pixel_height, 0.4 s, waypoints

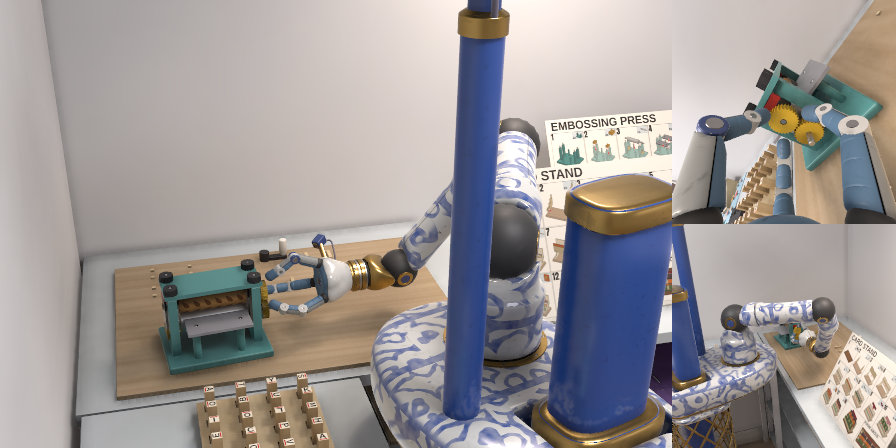R -126 825 1477, -95 0 -31, 0 100 0, 43, tips 0 -26 145, 27 16 147, -27 15 147. Base. Camera 935, 0 43 91, 100 1 0

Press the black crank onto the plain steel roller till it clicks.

R280286110500500500504t500494502i500500500m500500500 B500500500
